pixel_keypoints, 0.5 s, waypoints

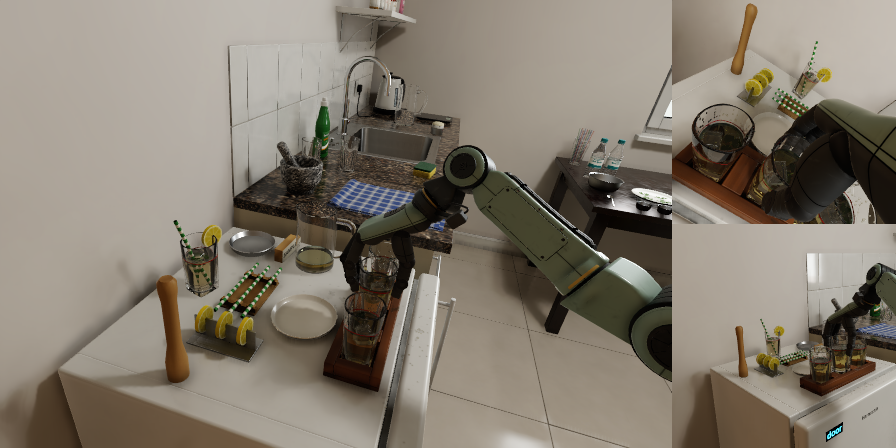R 71 112 722, -10 94 33, -96 -18 21, 55, tips 19 16 149, 28 90 150, 5 91 150, -17 82 146. Camera 527, 9 -89 -45

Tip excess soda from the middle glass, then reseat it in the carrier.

R545510511551604513521594509t501522497i500488497m500492498r500499500
